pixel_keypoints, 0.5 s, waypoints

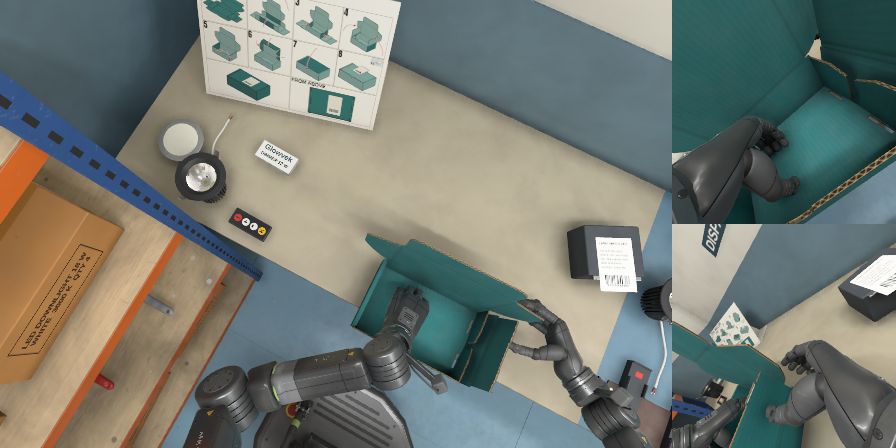R 348 197 870, -93 -28 24, 35 -86 36, 65, tips 15 9 125, 21 88 126, 4 88 125, -13 89 121, -27 90 109. L 156 203 966, 0 22 97, -55 82 -19, 48, tips 14 -15 124, 21 -77 125, 4 -78 125, -12 -79 122, -27 -81 109. Base. Camera 1762, 1 -22 -97

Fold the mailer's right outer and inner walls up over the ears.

R712671516647664500657608497t500495499i500495500m500494500r500494500l500496500 L578636512561655512575620510t500498500i499500500m500500500r500500500 B500500500
